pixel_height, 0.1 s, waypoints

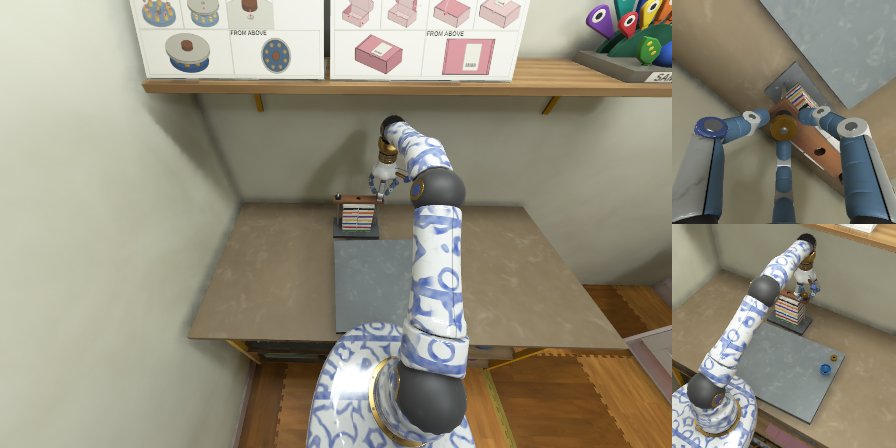R 169 564 649, 0 100 0, -96 0 -29, 37, tips 0 -27 146, 23 13 147, -23 13 147. Base. Camera 776, 0 75 66, 100 0 0

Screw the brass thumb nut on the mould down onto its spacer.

R379193212500421500499t500501500i500500500m501500500 B500500500
